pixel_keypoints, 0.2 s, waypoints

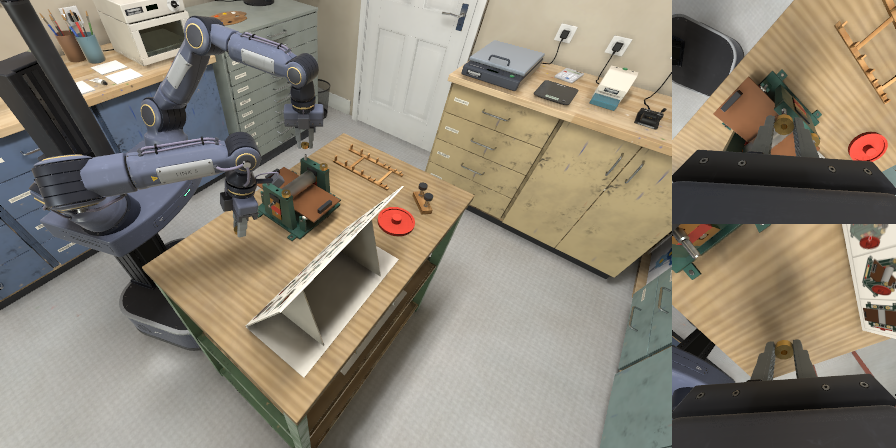R -248 10 838, -22 73 65, 48 66 -58, 23. L -96 -249 1009, -4 67 75, 100 -2 6, 25. Base. Camera 777, 4 -67 -74

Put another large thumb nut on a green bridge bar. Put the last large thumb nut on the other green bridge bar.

R409424524405477511412488523 L467333513474385512463386512 B500500500
